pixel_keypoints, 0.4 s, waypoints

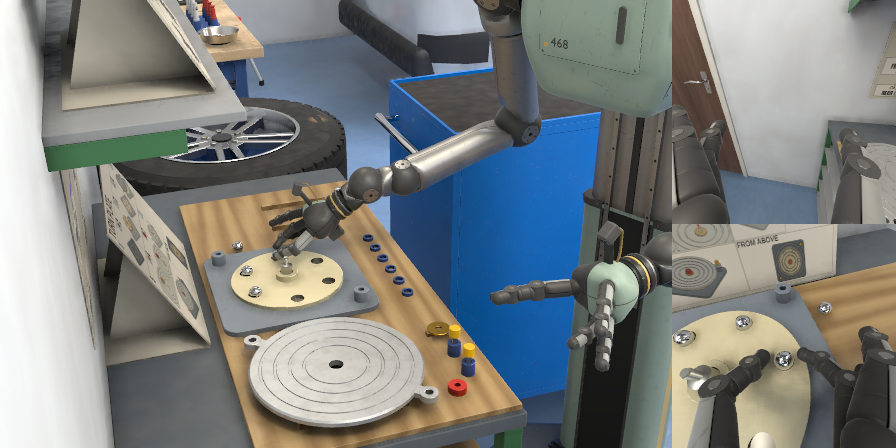R -120 52 1825, -79 57 24, -5 -45 89, 30, tips 0 -25 145, 23 87 140, 0 23 146, -23 91 139. L 259 120 1095, -88 30 -37, -46 -29 84, 126, tips 0 76 145, 23 -102 129, 0 -74 147, -23 -102 129. Base. Camera 916, -4 -89 -45

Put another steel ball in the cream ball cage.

R493455506449512507451492512t500494500i500515489m500506500r500511491 L771592500t500500500i500500499r500500499 B500500500
